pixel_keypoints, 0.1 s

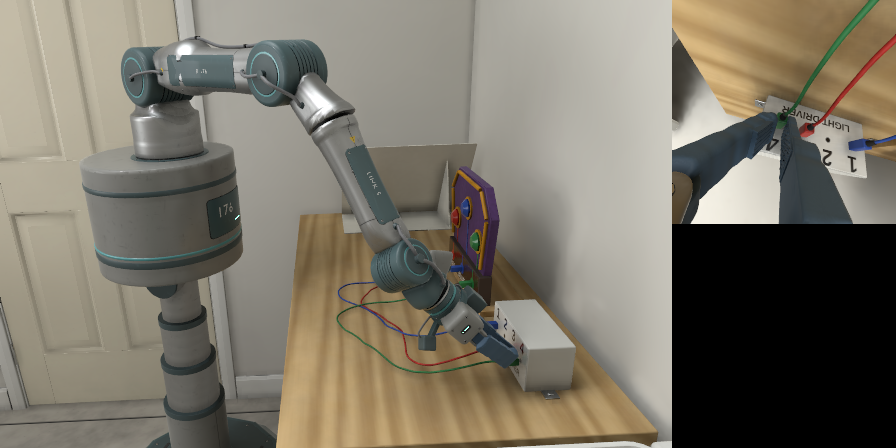R 289 220 883, 75 61 25, -6 -32 95, 10. Base. Camera 562, -3 -95 -32

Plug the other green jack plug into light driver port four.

R625630500675694505671685494 B500500500
